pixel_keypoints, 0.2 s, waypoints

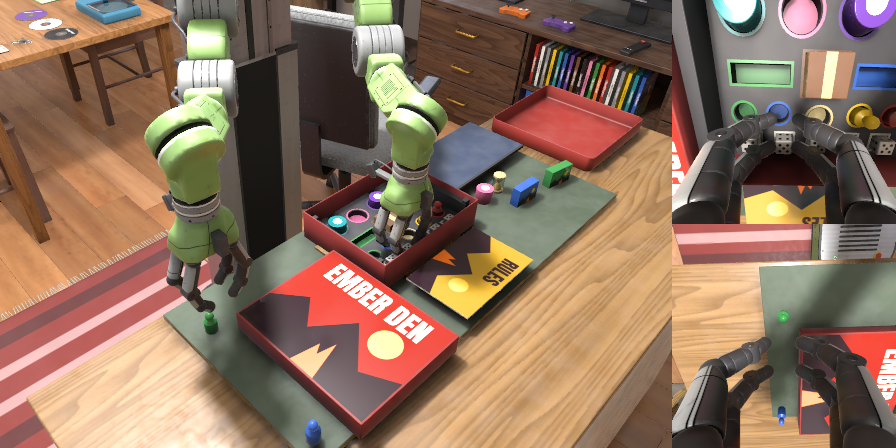R -181 98 859, 0 78 63, 72 -44 54, 26, tips 18 -21 147, 18 21 147, -18 21 147, -18 -21 147. L 120 31 1066, -2 75 66, 71 -45 54, 16, tips 18 16 147, 18 -16 147, -18 -16 146, -18 16 147. Base. Camera 1546, 0 -78 -63

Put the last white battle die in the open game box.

R366504500364610498392584501t500501500i500500500m500500500r500500500 L570447500571516501556532498t500500500i500500500m500506498r500494498 B500500500
